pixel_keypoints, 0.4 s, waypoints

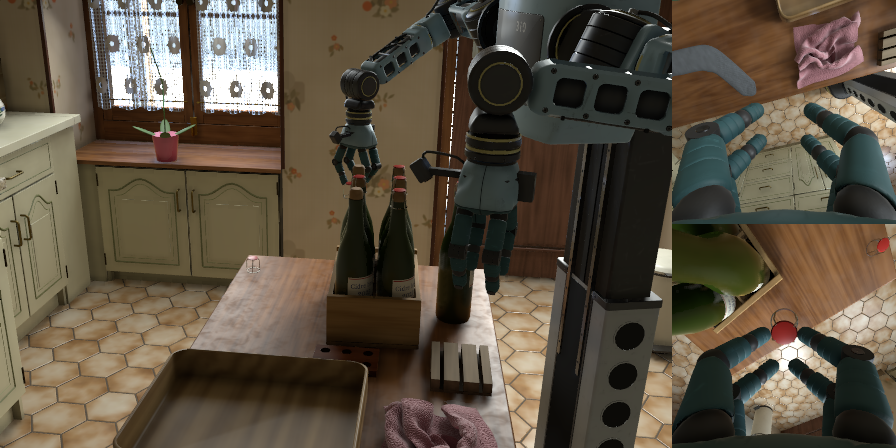R 48 -105 1665, -2 94 34, -76 -24 61, 25, tips 19 -20 131, 19 21 131, -19 12 129, -19 -13 129. L 170 54 829, -1 94 34, 40 -31 86, 38, tips 19 27 131, 19 -27 131, -19 -27 131, -19 26 131. Base. Camera 724, 1 -94 -34

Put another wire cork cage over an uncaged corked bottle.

R524297460529379463518375458t500504499i500493498m500500500r500500500 L652420500650554502638582497t500500500i500499500m500500500r500500500 B500500500
